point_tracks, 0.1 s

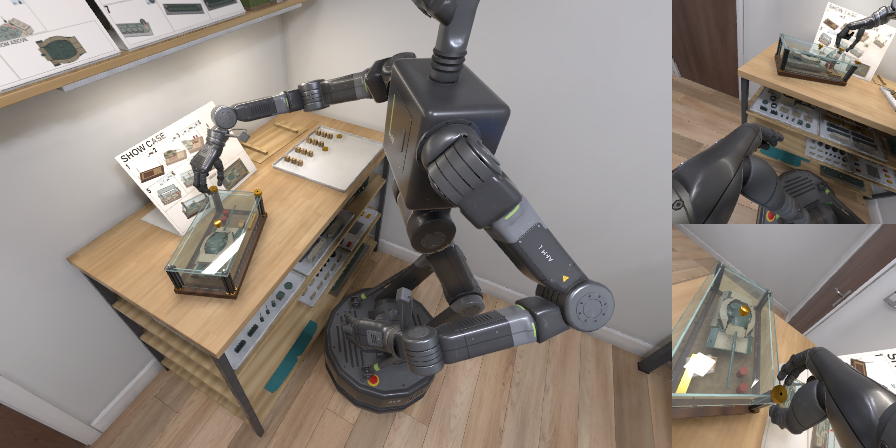R -398 -122 1084, -5 74 68, -55 54 -63, 36, tips 15 21 124, 23 72 125, 6 73 126, -10 40 66, -22 39 59. L 85 230 838, 13 -5 99, 98 -15 -14, 96, tips 15 12 123, 21 -106 124, 4 -106 125, -13 -107 122, -28 -104 102. Base. Camera 804, 1 -71 -70
0: (204.3, 153.0, 1.003)
1: (218.9, 181.5, 1.101)
2: (205.4, 189.6, 1.066)
3: (0.015, 0.021, 0.124)
4: (0.023, 0.072, 0.125)
5: (0.006, 0.073, 0.126)
6: (-0.010, 0.040, 0.066)
7: (-0.022, 0.039, 0.059)
10: (367.1, 332.3, 0.719)
11: (392.0, 311.8, 0.830)
12: (346.1, 317.1, 0.846)
13: (0.015, 0.012, 0.123)
14: (0.021, -0.106, 0.124)
15: (0.004, -0.106, 0.125)
16: (-0.013, -0.107, 0.122)
17: (-0.028, -0.104, 0.102)
base: (0.000, 0.000, 0.000)

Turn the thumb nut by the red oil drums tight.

0: (203.7, 153.3, 1.004)
1: (217.8, 181.3, 1.104)
2: (206.5, 190.4, 1.066)
3: (0.014, 0.021, 0.124)
7: (-0.021, 0.039, 0.059)
10: (367.1, 332.4, 0.719)
11: (392.0, 311.9, 0.830)
12: (346.2, 317.1, 0.846)
